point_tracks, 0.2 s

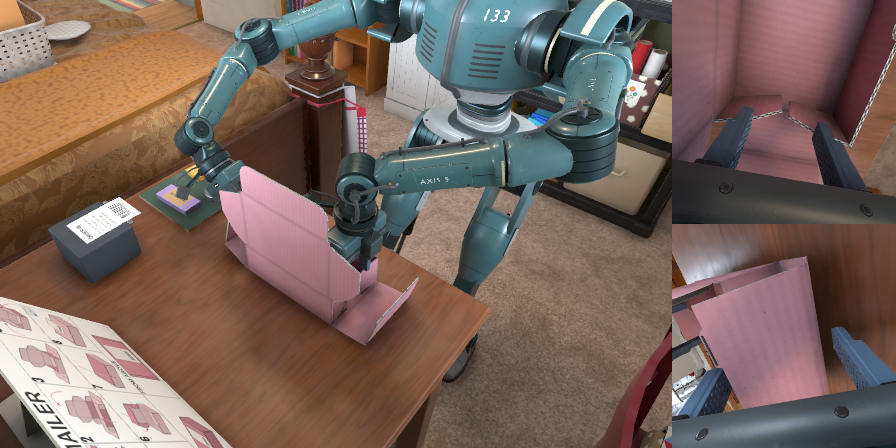R -156 -3 985, 58 80 14, -53 23 82, 88. L 28 87 857, -2 73 68, 65 -51 56, 58. Base. Camera 724, 0 -73 -68
0: (220.7, 172.7, 0.968)
1: (268.5, 215.0, 0.941)
2: (247.0, 227.7, 1.030)
10: (354.3, 222.6, 0.776)
11: (365.0, 260.7, 0.879)
12: (336.9, 286.0, 0.835)
base: (0.000, 0.000, 0.000)

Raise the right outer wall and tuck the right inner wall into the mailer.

0: (221.1, 169.7, 0.956)
1: (269.8, 209.9, 0.922)
2: (250.2, 225.9, 1.012)
10: (355.7, 233.0, 0.791)
11: (367.5, 268.2, 0.895)
12: (339.5, 294.7, 0.851)
